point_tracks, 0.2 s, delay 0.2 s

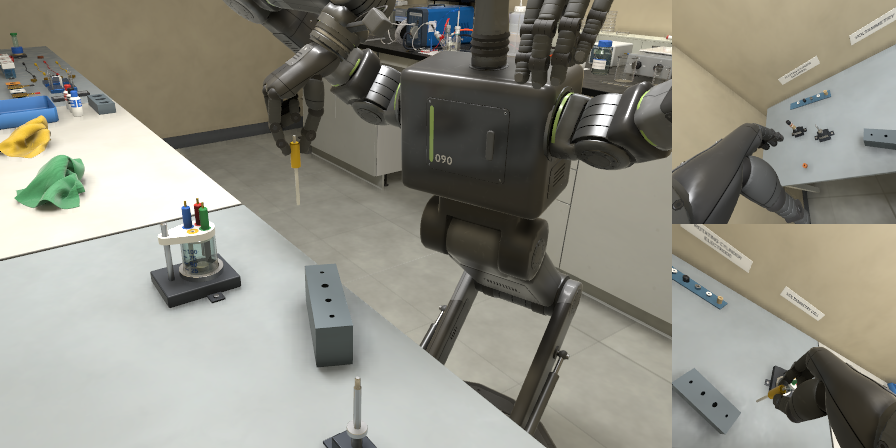R -57 -112 806, 1 91 42, -95 14 -28, 1, tips 15 37 124, 16 60 125, 7 45 62, -10 42 56, -22 42 51. L 216 -161 569, 1 90 43, 62 -34 71, 96, tips 15 12 123, 21 -106 124, 4 -106 125, -13 -107 122, -28 -104 102. Base. Camera 504, -1 -91 -42
0: (291.3, 56.8, 0.755)
1: (301.6, 143.2, 0.809)
2: (287.5, 144.7, 0.803)
3: (0.015, 0.037, 0.124)
4: (0.016, 0.060, 0.125)
5: (0.007, 0.045, 0.062)
6: (-0.010, 0.042, 0.056)
7: (-0.022, 0.042, 0.051)
10: (570.5, -73.2, 0.518)
11: (569.4, 54.4, 0.610)
12: (528.1, 70.4, 0.528)
13: (0.015, 0.012, 0.123)
14: (0.021, -0.106, 0.124)
15: (0.004, -0.106, 0.125)
16: (-0.013, -0.107, 0.122)
17: (-0.028, -0.104, 0.102)
base: (0.000, 0.000, 0.000)

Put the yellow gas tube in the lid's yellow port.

0: (223.8, 38.5, 0.773)
1: (238.5, 124.6, 0.825)
2: (224.4, 125.1, 0.823)
3: (0.016, 0.050, 0.119)
4: (0.018, 0.047, 0.121)
5: (0.007, 0.046, 0.062)
6: (-0.011, 0.043, 0.056)
7: (-0.022, 0.042, 0.050)
10: (569.4, -73.8, 0.519)
11: (568.5, 53.8, 0.611)
12: (527.1, 69.7, 0.529)
